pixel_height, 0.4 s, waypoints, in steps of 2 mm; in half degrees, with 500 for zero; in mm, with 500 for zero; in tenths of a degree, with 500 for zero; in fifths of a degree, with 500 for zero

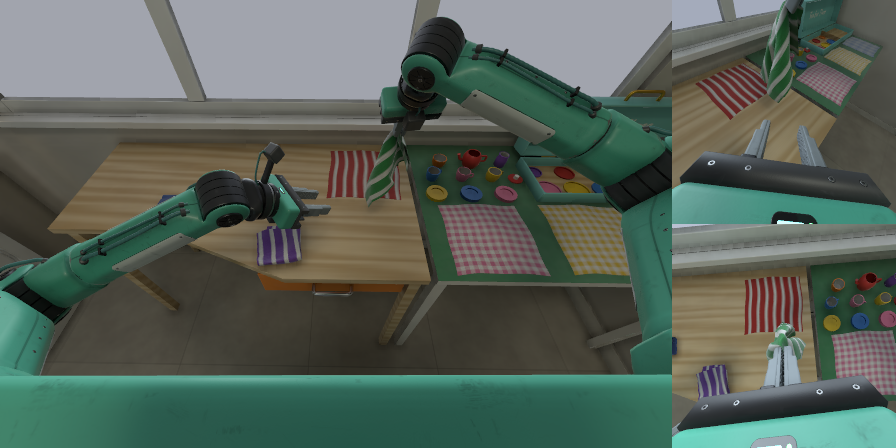R 141 342 527, 1 88 47, 100 -5 8, 3. L -38 432 396, 69 55 47, 55 4 -84, 40. Base. Head 0 52. Camera 1395, 0 79 61, 100 0 0

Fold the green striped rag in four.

R397122535503522502502 L313205483503492490500
